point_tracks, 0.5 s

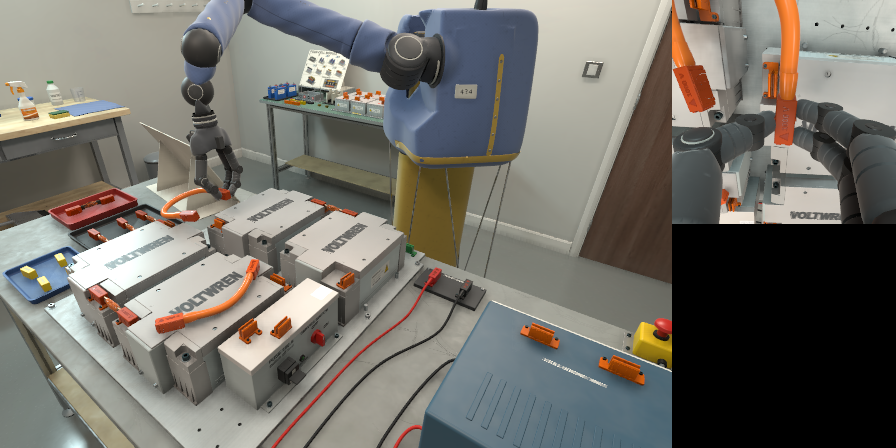R -314 -92 1060, 10 89 44, 59 -40 70, 13, tips 0 -17 176, 15 18 177, -15 18 177. Base. Camera 538, 0 -87 -50
0: (210.7, 146.8, 1.008)
1: (216.3, 191.6, 1.049)
2: (225.7, 187.5, 1.072)
3: (0.000, -0.017, 0.176)
4: (0.015, 0.018, 0.177)
5: (-0.015, 0.018, 0.177)
base: (0.000, 0.000, 0.000)

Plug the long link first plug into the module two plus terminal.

0: (206.4, 167.5, 1.027)
1: (213.6, 209.9, 1.071)
2: (219.3, 207.3, 1.086)
3: (0.000, 0.005, 0.166)
4: (0.015, 0.001, 0.170)
5: (-0.015, 0.001, 0.171)
